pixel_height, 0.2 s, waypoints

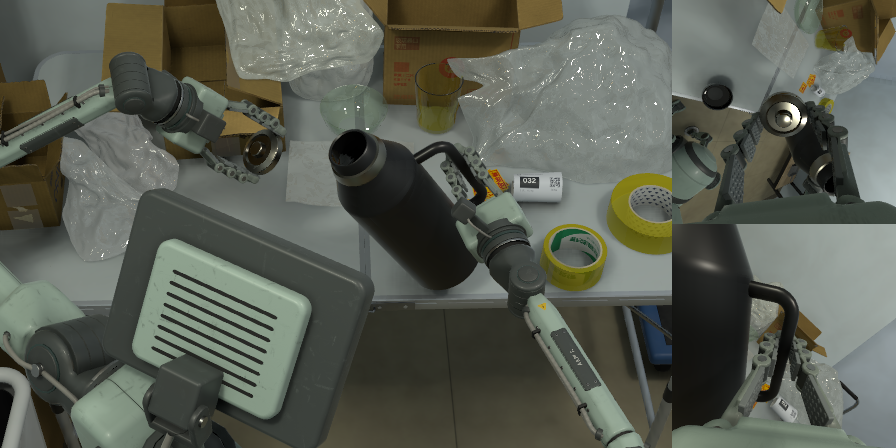R 157 1109 1071, -28 1 96, 85 -47 25, 11. L -121 1104 1083, 59 76 26, 51 -61 61, 63. Camera 1356, -1 76 65, 100 1 0

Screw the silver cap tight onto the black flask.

R471161234497501513489 L283136284490492507487
